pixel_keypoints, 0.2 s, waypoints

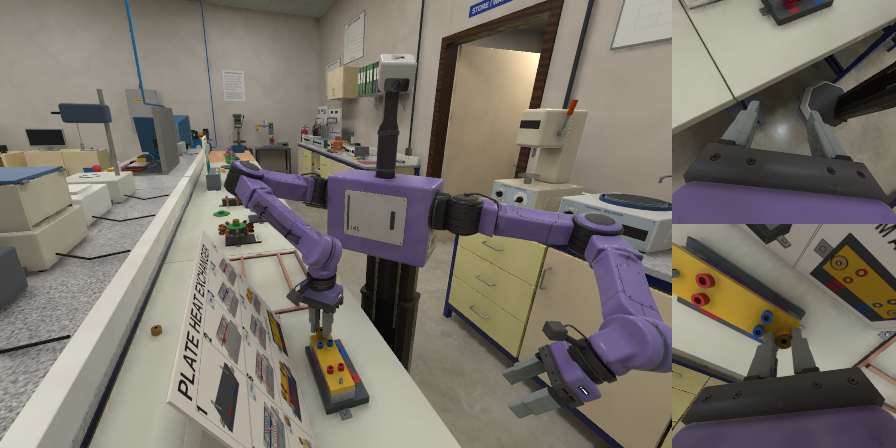R -37 259 753, -2 95 32, -88 -17 44, 24. L 334 312 565, -65 61 45, 35 -29 89, 67. Base. Camera 1505, 2 -94 -33

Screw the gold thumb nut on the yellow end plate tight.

R485590500487660492482647508 L742709500 B500500500
